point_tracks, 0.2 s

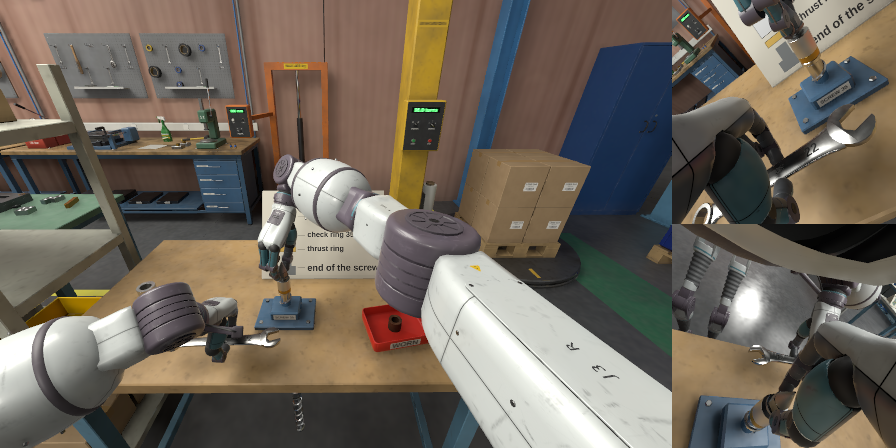R -144 120 694, -3 89 46, -42 41 -81, 8, tips 22 38 153, 24 79 154, 9 54 92. L -256 282 622, -6 87 48, 6 49 -87, 7, tips 25 -39 133, 26 -77 135, 9 -55 79. Base. Camera 591, 0 -88 -47
0: (276.6, 228.6, 0.638)
1: (283.0, 266.0, 0.705)
2: (276.7, 271.9, 0.682)
3: (0.022, 0.038, 0.153)
4: (0.024, 0.079, 0.154)
5: (0.009, 0.054, 0.092)
10: (217.6, 306.4, 0.564)
11: (224.0, 348.6, 0.610)
12: (227.3, 338.5, 0.633)
13: (0.025, -0.039, 0.133)
14: (0.026, -0.077, 0.135)
15: (0.009, -0.055, 0.079)
base: (0.000, 0.000, 0.000)

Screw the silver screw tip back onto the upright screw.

0: (276.2, 228.4, 0.638)
1: (283.4, 265.9, 0.704)
2: (277.3, 271.7, 0.682)
3: (0.022, 0.040, 0.152)
4: (0.024, 0.075, 0.154)
5: (0.008, 0.054, 0.092)
10: (217.9, 306.2, 0.563)
11: (224.7, 347.1, 0.613)
12: (227.2, 339.5, 0.630)
13: (0.026, -0.048, 0.130)
14: (0.028, -0.067, 0.130)
